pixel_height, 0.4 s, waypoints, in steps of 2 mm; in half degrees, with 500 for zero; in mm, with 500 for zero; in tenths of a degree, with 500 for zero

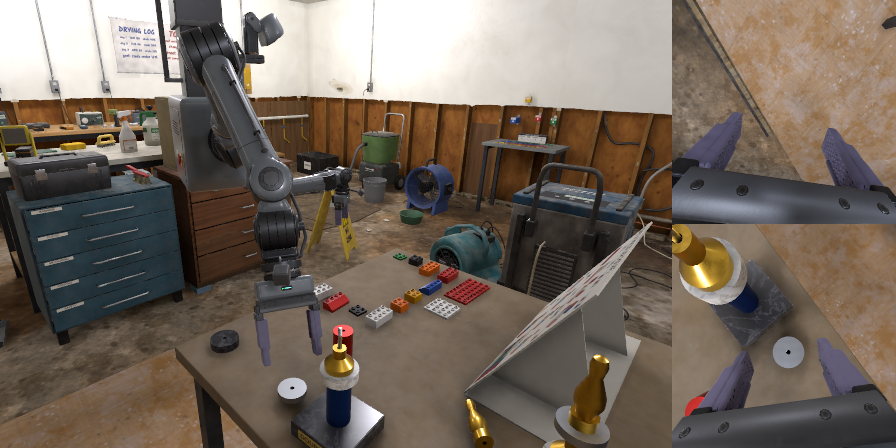R -68 425 545, 15 90 -42, -94 0 -33, 76. L 36 599 1732, 1 100 0, -31 0 -95, 94. Base. Camera 1323, 1 34 94, 100 -1 0

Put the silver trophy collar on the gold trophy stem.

R291386413500499500500 L341218362 B500500500
